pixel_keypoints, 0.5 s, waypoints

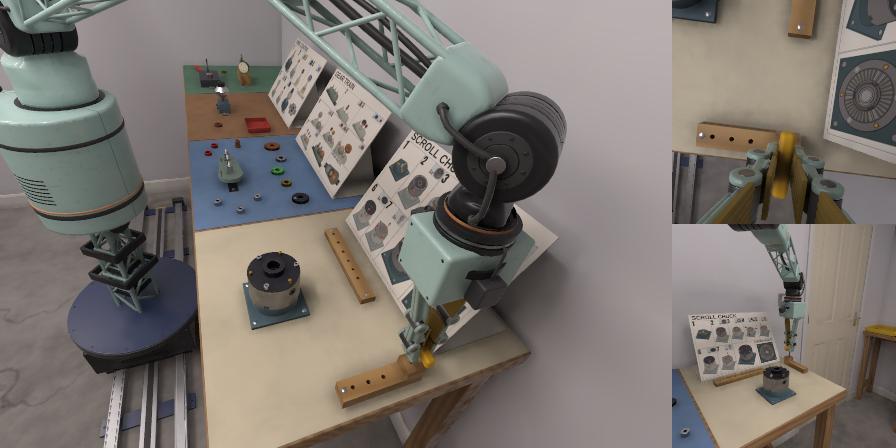R 132 190 516, -9 78 62, 94 -15 32, 14. Base. Camera 1419, 9 -78 -62

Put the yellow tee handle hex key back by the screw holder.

R604604500569683495595671505 B500500500
